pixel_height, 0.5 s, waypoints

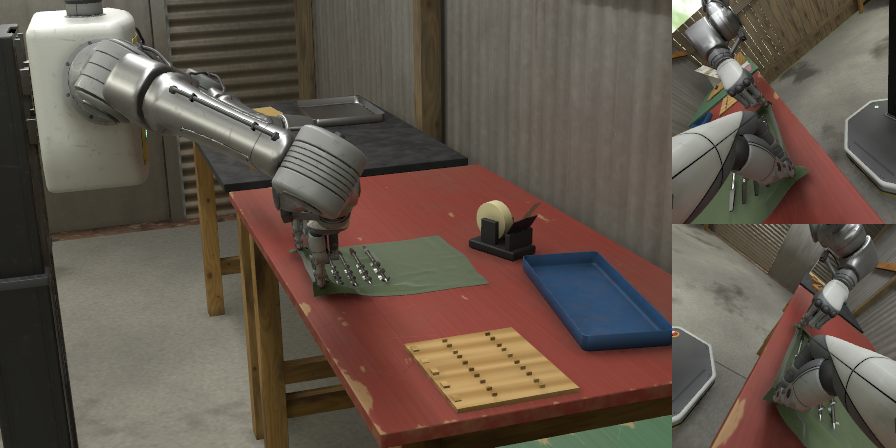R -56 646 1688, 0 100 0, -18 0 98, 0, tips 17 42 135, 18 57 136, 7 47 75, -11 43 68. L -102 646 1900, 0 100 0, -19 0 98, 0, tips 17 -44 135, 18 -57 136, 7 -47 73, -11 -43 65. Base. Camera 680, -1 31 95, 100 4 0

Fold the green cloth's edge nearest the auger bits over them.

R326271045499500507501t504536483i507465482m500500494r500501494 L306235046499500507500t505464483i507535482m500499495r500498496 B500500500
